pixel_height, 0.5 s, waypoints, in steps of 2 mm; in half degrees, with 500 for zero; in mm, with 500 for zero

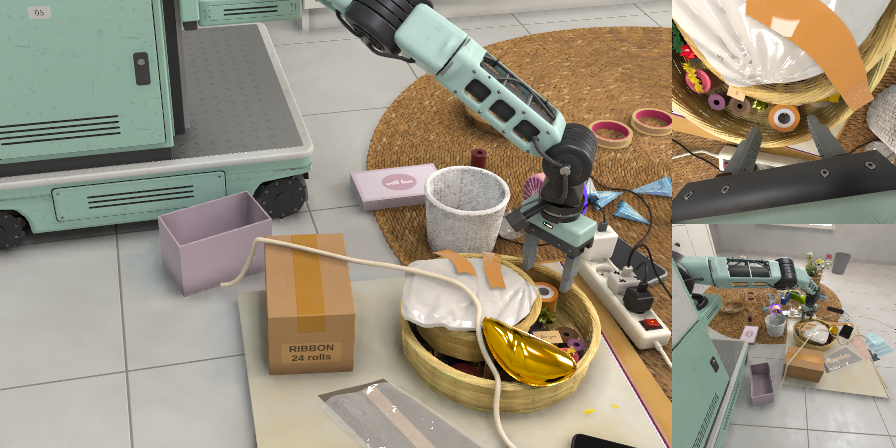R 357 962 1196, 0 100 0, -67 0 74, 64. Camera 1072, 1 59 81, 100 -2 0

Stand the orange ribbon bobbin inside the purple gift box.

R541296030500500500500
